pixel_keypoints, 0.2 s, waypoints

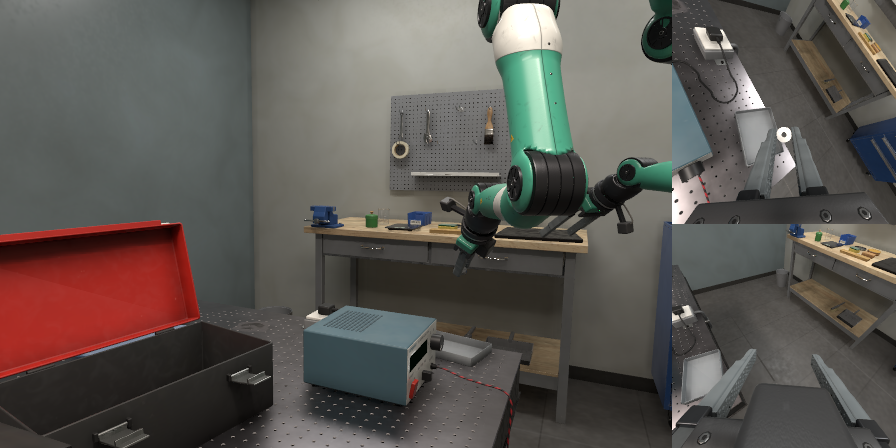R 553 18 1197, -31 52 80, 92 -4 39, 80. L 285 97 1091, 0 59 81, 70 -58 42, 21. Base. Camera 442, 0 -99 -11

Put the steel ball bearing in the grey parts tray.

R756470500 L635537527623580516619588522 B500500500
